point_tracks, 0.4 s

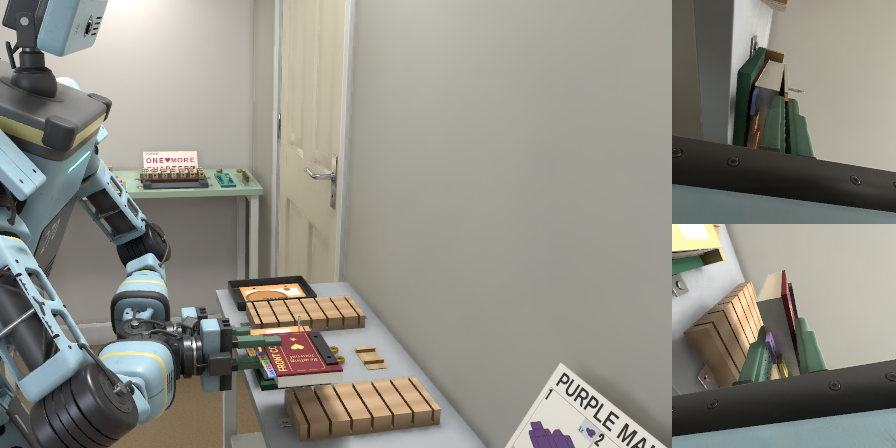R -106 214 1249, 96 -3 28, 5 -96 -27, 23. L -183 219 1468, 96 -4 27, 4 -96 -27, 2. Base. Camera 665, 4 -96 -27
0: (200.8, 354.8, 1.216)
1: (272.1, 361.1, 1.255)
2: (272.8, 337.8, 1.244)
10: (181.6, 337.7, 1.436)
11: (243.1, 327.9, 1.465)
12: (243.0, 338.0, 1.471)
base: (0.000, 0.000, 0.000)

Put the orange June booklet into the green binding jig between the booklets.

0: (200.7, 354.7, 1.216)
1: (272.2, 354.4, 1.252)
2: (272.5, 343.6, 1.247)
10: (183.8, 337.5, 1.436)
11: (245.2, 328.1, 1.465)
12: (245.1, 337.4, 1.471)
